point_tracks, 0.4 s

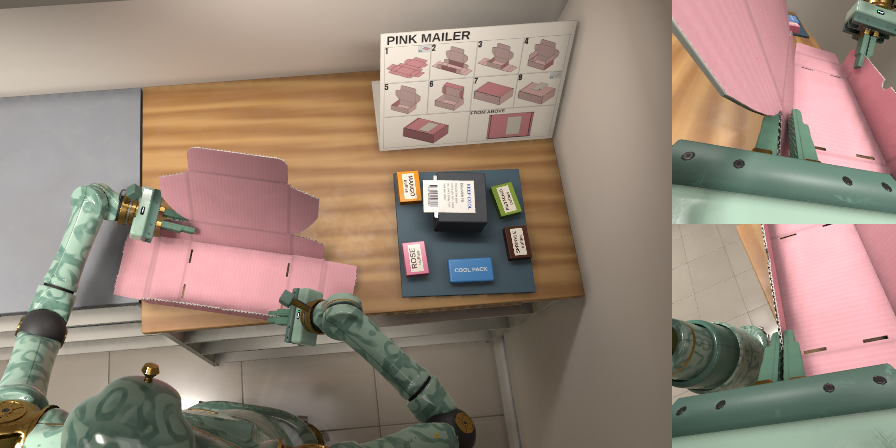R -132 200 1409, -69 11 71, 14 -95 28, 3. L -324 3 1467, 93 24 28, -15 94 -30, 13. Base. Camera 2306, 1 -31 -95
0: (311.0, 316.1, 1.324)
1: (272.6, 321.7, 1.406)
2: (274.4, 311.2, 1.412)
10: (134.7, 211.1, 1.434)
11: (187.8, 231.2, 1.462)
12: (191.0, 217.2, 1.472)
base: (0.000, 0.000, 0.000)

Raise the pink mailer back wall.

0: (310.5, 316.2, 1.326)
1: (272.3, 321.2, 1.408)
2: (273.9, 312.0, 1.414)
10: (133.0, 218.3, 1.429)
11: (187.1, 235.3, 1.455)
12: (189.1, 226.6, 1.461)
